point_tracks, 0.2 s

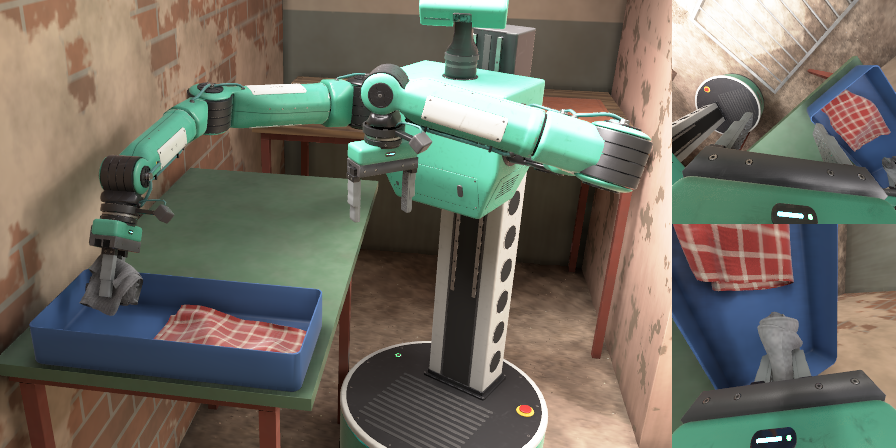R -402 118 1312, -10 99 -11, -13 -12 -98, 20. L 77 -26 1268, -1 91 41, -90 17 -40, 90. Base. Camera 731, 2 -91 -41
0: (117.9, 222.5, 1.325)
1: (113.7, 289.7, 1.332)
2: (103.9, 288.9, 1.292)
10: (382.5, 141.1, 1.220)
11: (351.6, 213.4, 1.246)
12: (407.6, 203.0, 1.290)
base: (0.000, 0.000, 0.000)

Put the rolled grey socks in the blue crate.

0: (117.7, 239.9, 1.327)
1: (112.3, 306.9, 1.329)
2: (104.8, 306.7, 1.299)
10: (382.6, 141.0, 1.220)
11: (351.8, 213.3, 1.247)
12: (407.7, 202.9, 1.290)
